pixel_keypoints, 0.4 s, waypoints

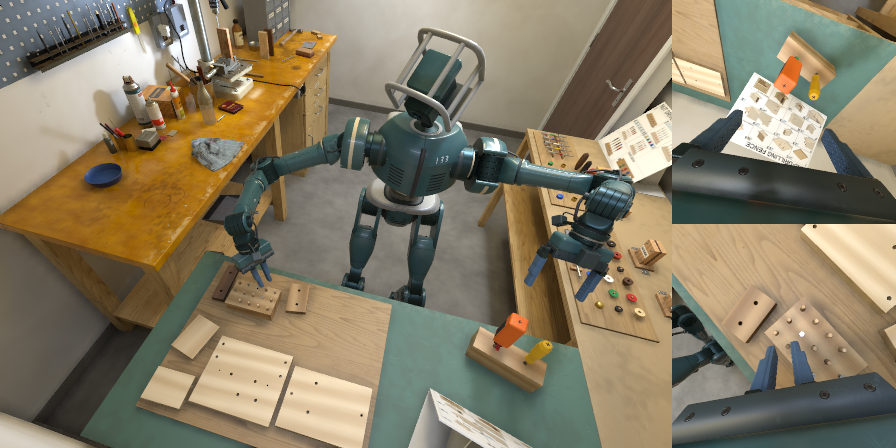R -222 174 1019, 24 84 48, -70 50 -51, 20. L 497 144 746, -26 89 37, 96 29 -2, 110. Base. Camera 978, 5 -67 -74

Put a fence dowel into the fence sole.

R415548522433587520424598521 L745525500
